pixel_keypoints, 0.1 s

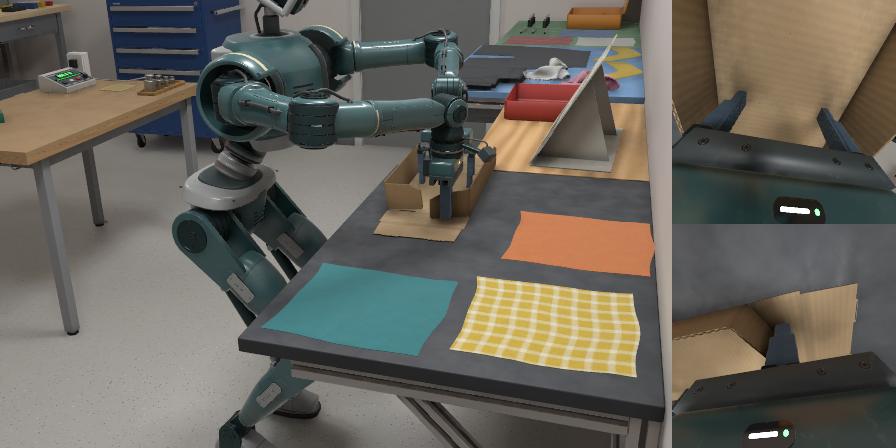R 223 -25 1526, 4 93 37, -33 36 -87, 0. L 254 -102 1741, 4 93 37, -94 -10 34, 100. Base. Camera 1358, -4 -93 -37

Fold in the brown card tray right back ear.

R605391514605472513603477513 L609361501582433502634439500
